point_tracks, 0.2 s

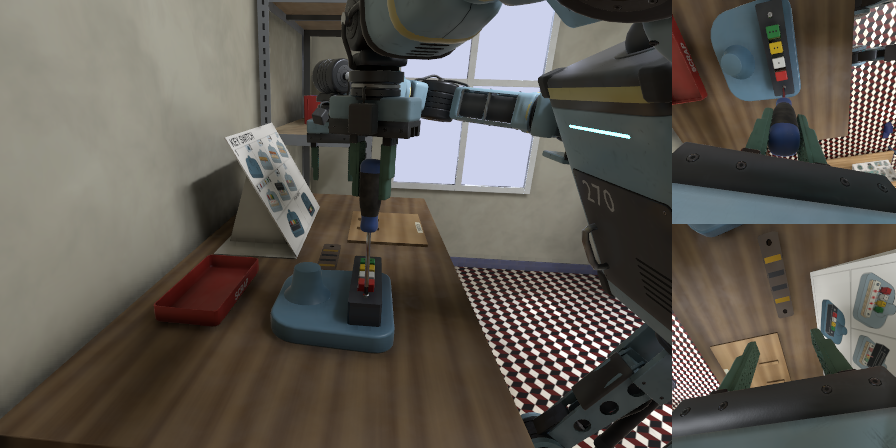R -6 -110 916, -1 95 31, -100 -4 9, 66. L 49 -49 561, -2 95 31, 87 17 -46, 29. Base. Camera 364, 2 -95 -31
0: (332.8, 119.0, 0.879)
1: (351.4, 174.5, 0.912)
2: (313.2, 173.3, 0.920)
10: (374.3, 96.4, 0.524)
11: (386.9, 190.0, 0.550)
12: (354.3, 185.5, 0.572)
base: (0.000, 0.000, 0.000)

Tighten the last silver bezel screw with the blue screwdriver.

0: (332.9, 118.9, 0.878)
1: (351.5, 174.5, 0.912)
2: (313.3, 173.3, 0.920)
10: (374.9, 98.1, 0.522)
11: (374.7, 190.9, 0.553)
12: (366.0, 187.7, 0.569)
